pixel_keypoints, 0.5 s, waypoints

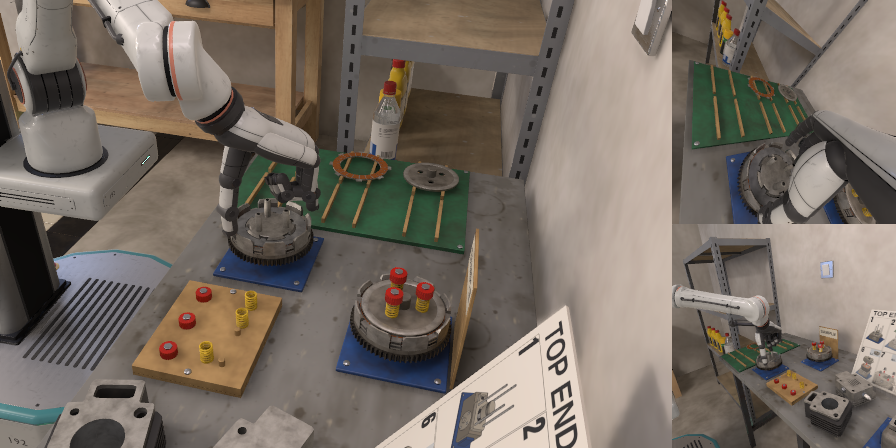R -95 -18 896, -4 83 55, 84 -27 46, 80, tips 21 -3 176, 21 136 178, 9 62 105, -14 57 93, -31 56 84. Camera 1374, 5 -83 -56

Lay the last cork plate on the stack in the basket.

R460305527431432515486399535t500491500i500508500m500500499r500500501l500499501
